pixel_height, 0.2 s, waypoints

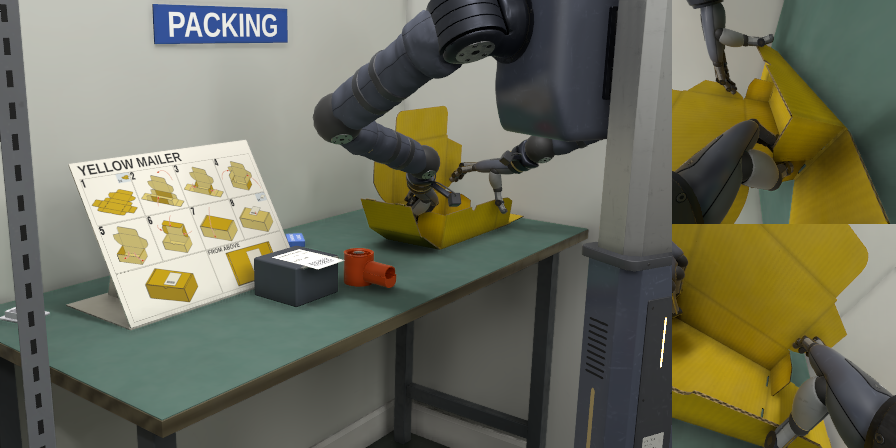R 357 410 1988, -25 94 24, -66 -35 67, 96, tips 15 -36 106, 21 130 107, 4 130 109, -13 131 104, -31 125 83. L 176 445 1845, -44 84 32, -60 -1 -80, 0, tips 15 -41 123, 24 -53 126, 9 -52 124, -10 -43 56, -22 -42 51. Base. Camera 486, 0 23 97, 100 0 0

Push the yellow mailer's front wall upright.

R474198075498500498500t500500500l501500500 L408229030498500499500t504462477i493526485m496513493r500500500l501501501 B500500500
